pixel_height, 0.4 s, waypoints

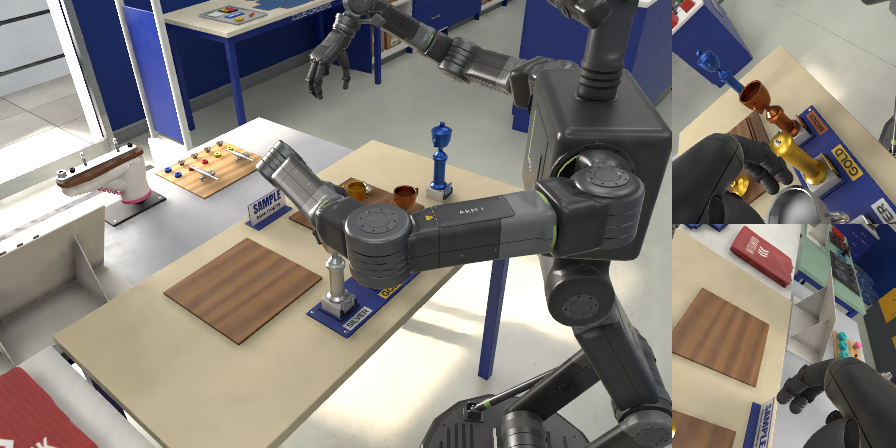R -43 552 1379, 0 100 0, -81 0 -59, 69, tips 15 5 124, 23 89 126, 7 88 126, -10 40 66, -21 39 60. L -46 696 966, 0 100 -1, -69 -1 -73, 58, tips 15 -10 124, 24 -83 125, 6 -83 125, -10 -43 56, -22 -42 51. Base. Camera 926, -3 58 82, 100 6 0

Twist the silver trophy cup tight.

R331088376500500500501t500500500i500500500m500500500r500500500l500500500 L332227236501409500507t500503500i500497500m500496500r500504508l501502506 B500500500
